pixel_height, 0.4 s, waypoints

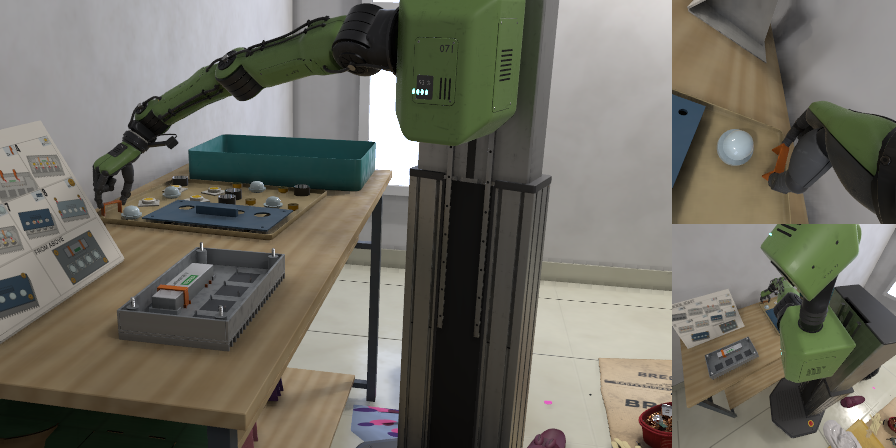R -520 426 1593, -18 98 6, -64 -7 -76, 26, tips 15 17 124, 15 75 125, 6 43 70, -10 40 62. Base. Camera 461, 0 28 96, 100 -2 0

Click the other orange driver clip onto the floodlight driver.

R110200037500500500485t501515498i502486497m500500495r500501496 B500500500
